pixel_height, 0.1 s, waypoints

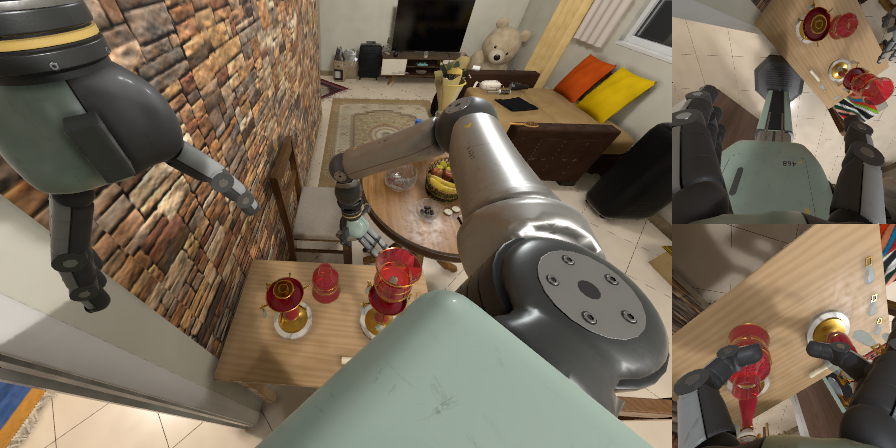R 72 674 497, 16 98 -13, 84 -20 -51, 42, tips 0 -30 129, 23 103 129, 0 29 130, -23 101 131. L -156 189 155, 0 100 0, 78 0 63, 126, tips 0 76 145, 23 -74 147, 0 -74 147, -23 -74 147. Base. Camera 859, 0 74 67, 100 0 0

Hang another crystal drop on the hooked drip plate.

R364248173500503499501t500500500i500500500m500500500r500502498 L176235671500500500500 B500500500
